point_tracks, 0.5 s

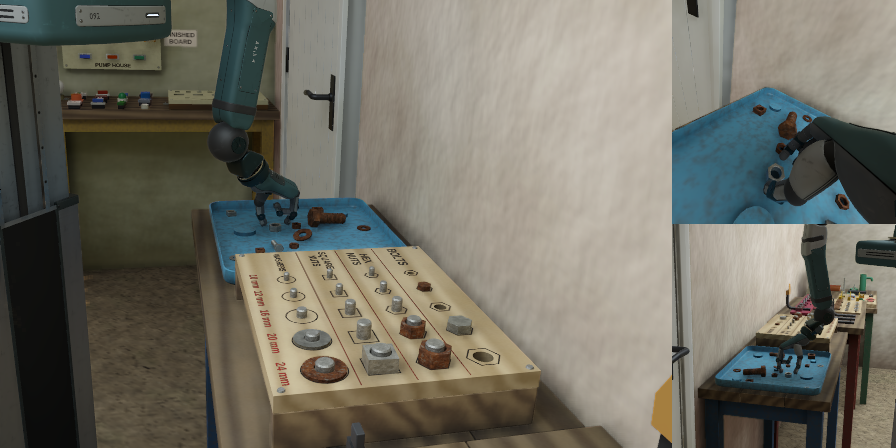R -127 -9 1434, -15 77 62, 96 -5 29, 22, tips 15 21 124, 15 72 125, 6 44 74. Base. Camera 486, 5 -95 -32
0: (280.5, 172.5, 1.359)
1: (265.3, 219.1, 1.428)
2: (284.5, 218.2, 1.440)
3: (0.015, 0.021, 0.124)
4: (0.015, 0.072, 0.125)
5: (0.006, 0.044, 0.074)
base: (0.000, 0.000, 0.000)

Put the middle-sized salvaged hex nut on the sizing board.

0: (280.7, 177.2, 1.362)
1: (266.0, 223.5, 1.431)
2: (284.3, 222.6, 1.442)
3: (0.015, 0.022, 0.124)
4: (0.016, 0.072, 0.126)
5: (0.006, 0.043, 0.073)
